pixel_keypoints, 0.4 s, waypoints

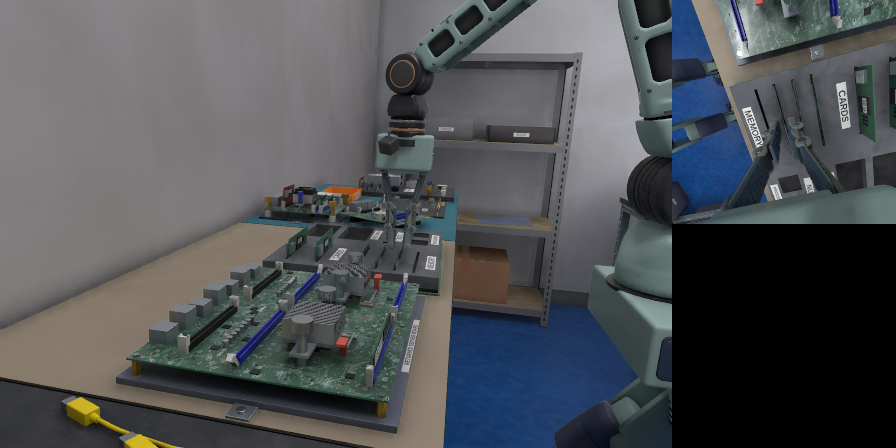R 115 23 900, -4 98 21, -98 -8 20, 14. Base. Camera 252, 3 -98 -21

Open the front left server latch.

R567388407568498412557496409 B500500500
